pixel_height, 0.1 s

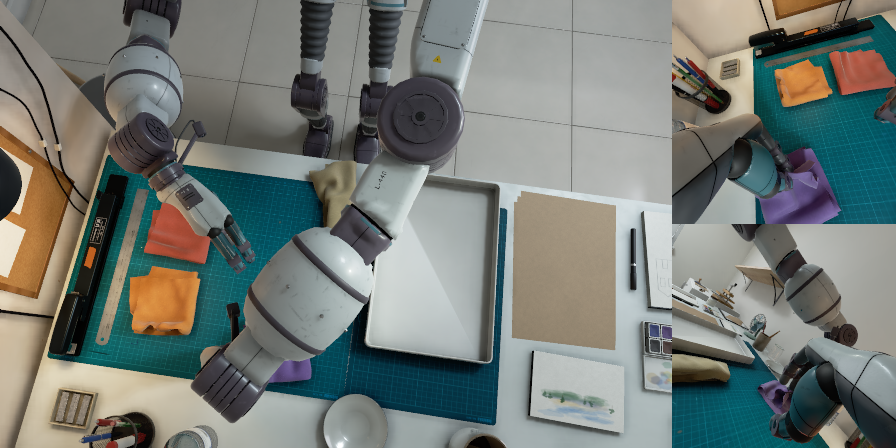R -183 920 231, 31 86 -41, 54 -51 -67, 50, tips 21 23 153, 30 93 155, 6 93 155. L -143 979 46, 46 86 23, 86 -50 13, 0, tips 21 -47 154, 30 -64 155, 5 -61 154. Base. Camera 1038, 1 96 29, 100 -1 0

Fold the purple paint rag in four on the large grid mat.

R235247118500500500501t500500500i500500500m500500500 L253349052498498496500t503478492i498515494m501503498 B500500500
